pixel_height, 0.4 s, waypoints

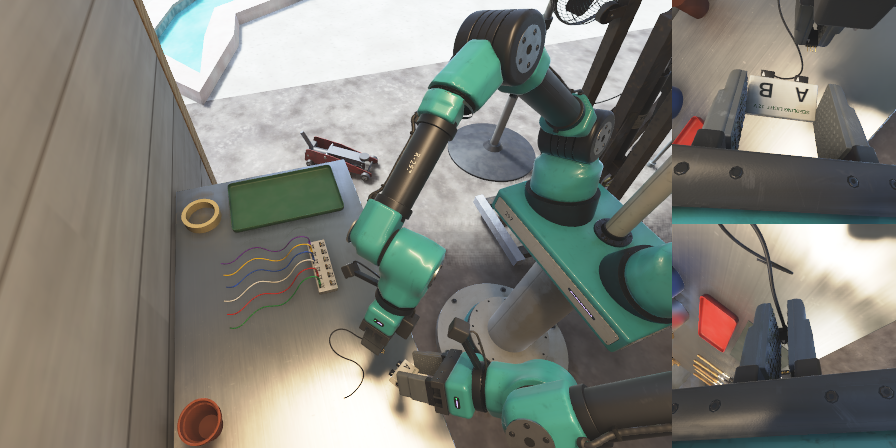R 56 662 227, -29 89 -35, 52 45 73, 10. L 116 638 165, -82 49 30, 55 51 66, 54. Camera 774, -2 80 60, 100 2 0

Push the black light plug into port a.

R379345113493506499490 L413372135500500500490
